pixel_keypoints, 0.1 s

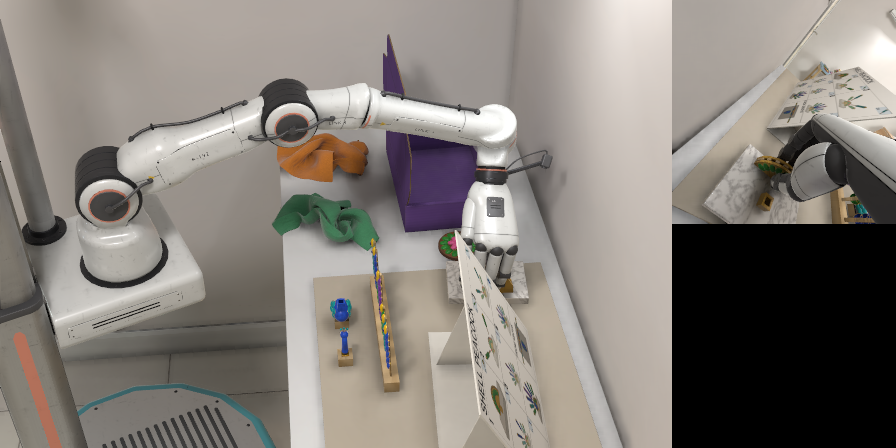R 310 103 2008, -7 76 64, 1 65 -76, 12, tips 22 51 178, 30 85 180, 4 84 181, -18 96 173, -39 106 155. Base. Camera 1440, -3 -77 -64

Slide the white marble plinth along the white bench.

R665508500654571497656582501t505527491i499487496m501486494r500500500l500500500 B500500500
